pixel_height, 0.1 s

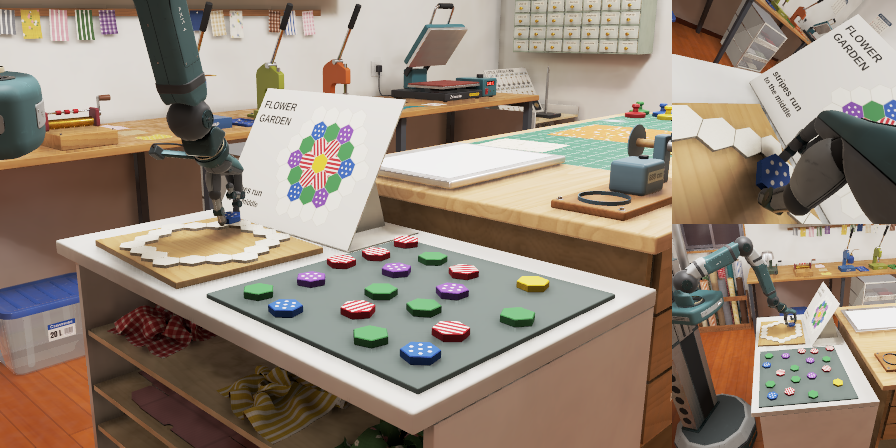R -208 345 1403, 7 100 7, 37 -9 93, 26, tips 15 16 124, 14 70 125, 6 45 65. Base. Camera 399, 0 25 97, 100 1 0

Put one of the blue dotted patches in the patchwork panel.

R226214048501498500485t501508499i502493499m500500500 B500500500
